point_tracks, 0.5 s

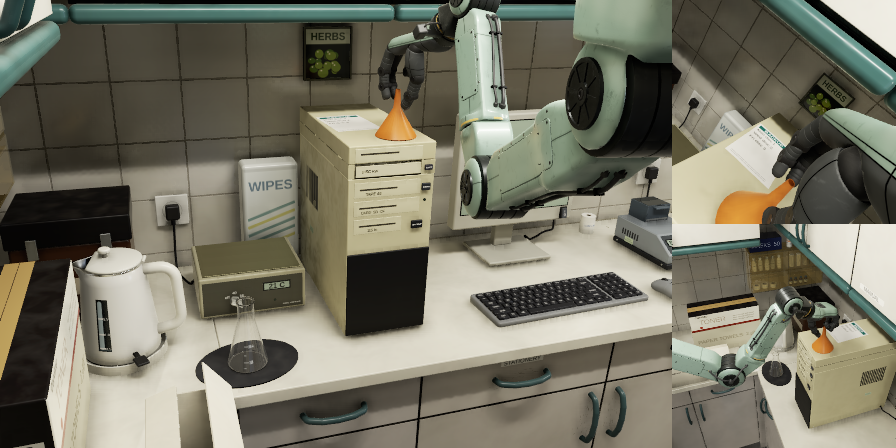R 128 -262 1275, -14 82 55, -51 -54 67, 33, tips 20 30 148, 31 82 150, 8 83 149, -13 48 80. Camera 758, 1 -93 -38
0: (409.8, 37.3, 1.209)
1: (405.2, 100.3, 1.257)
2: (390.2, 90.0, 1.293)
3: (0.020, 0.030, 0.148)
4: (0.031, 0.082, 0.150)
5: (0.008, 0.083, 0.149)
6: (-0.013, 0.048, 0.080)

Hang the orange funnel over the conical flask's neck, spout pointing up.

0: (409.9, 38.0, 1.210)
1: (404.0, 100.1, 1.261)
2: (391.3, 91.3, 1.291)
3: (0.020, 0.035, 0.148)
4: (0.031, 0.078, 0.150)
5: (0.008, 0.078, 0.150)
6: (-0.013, 0.049, 0.080)
